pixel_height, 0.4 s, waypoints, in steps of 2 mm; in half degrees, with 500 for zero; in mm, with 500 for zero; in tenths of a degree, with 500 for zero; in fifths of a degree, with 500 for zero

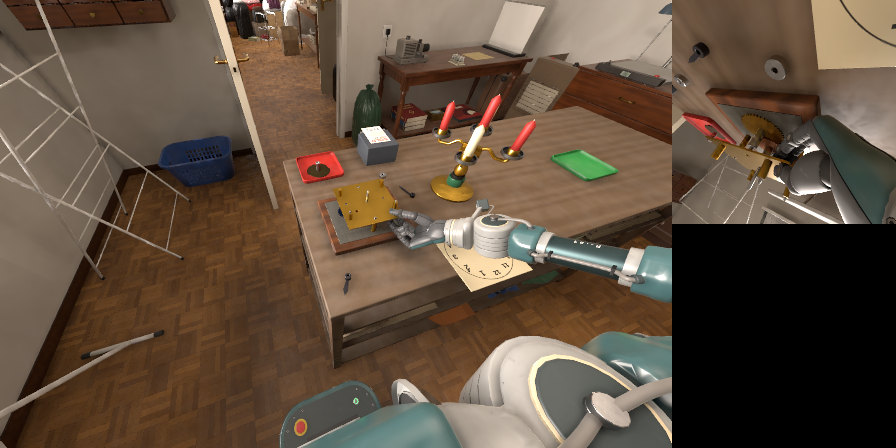R 149 435 398, -84 -19 51, -17 98 9, 0, tips 15 42 123, 24 53 125, 6 54 124, -10 43 56, -22 41 51. Base. Head -20 50. Camera 1357, 0 77 64, 100 0 0

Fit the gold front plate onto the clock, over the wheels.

R392214458486500477500t507545468i493473484m498476484r500500500l500500500
